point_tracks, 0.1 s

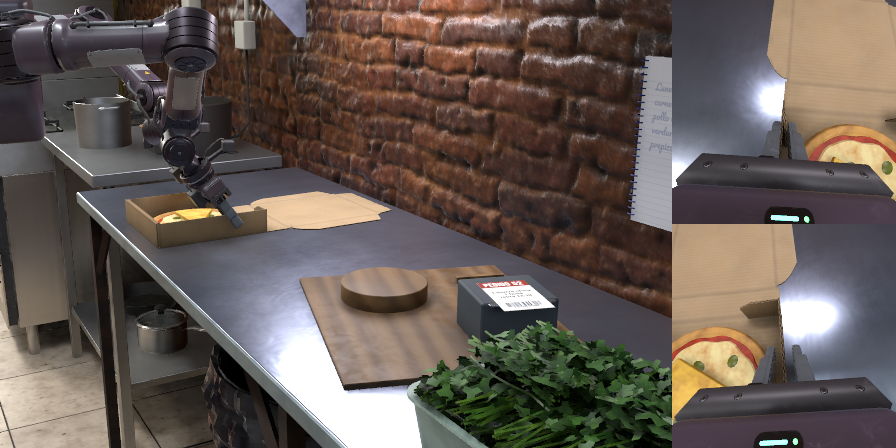R -224 -8 1803, 50 72 48, 48 24 -85, 24. L -305 -71 2024, 50 72 48, 48 23 -84, 10. Base. Camera 519, -1 -96 -27
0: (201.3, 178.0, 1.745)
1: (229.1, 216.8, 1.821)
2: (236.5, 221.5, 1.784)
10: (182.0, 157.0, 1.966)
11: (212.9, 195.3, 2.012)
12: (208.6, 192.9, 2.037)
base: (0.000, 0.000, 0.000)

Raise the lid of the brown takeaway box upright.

0: (200.7, 178.4, 1.746)
1: (228.6, 217.1, 1.822)
2: (236.0, 221.8, 1.785)
10: (182.0, 157.3, 1.967)
11: (212.7, 195.5, 2.013)
12: (208.8, 193.3, 2.036)
